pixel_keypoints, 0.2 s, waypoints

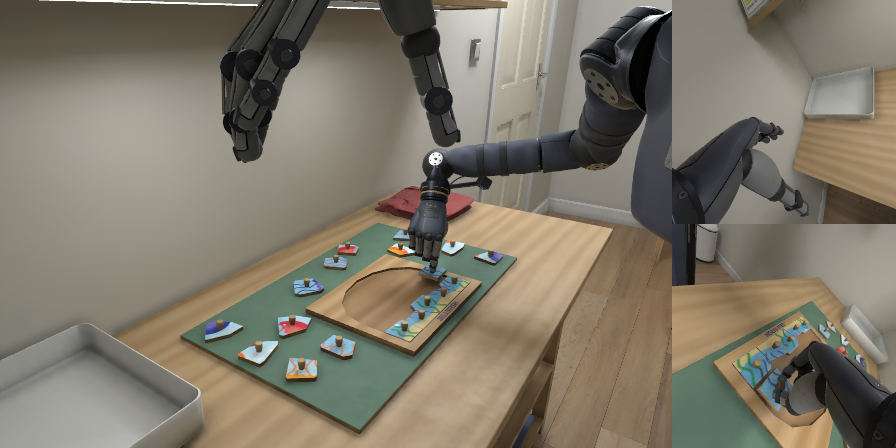R 211 89 1094, 1 93 37, -31 35 -88, 2, tips 15 34 124, 16 58 126, 7 44 68, -10 42 60, -22 40 54. L 8 -56 301, 1 93 37, 99 -5 10, 96, tips 15 12 123, 21 -106 124, 4 -106 125, -13 -107 122, -28 -104 102. Base. Camera 543, -1 -93 -37

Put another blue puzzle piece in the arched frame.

R599485501596560498596565503t501506498i501494498m500500500r500499500l500500500 L512086500 B500500500
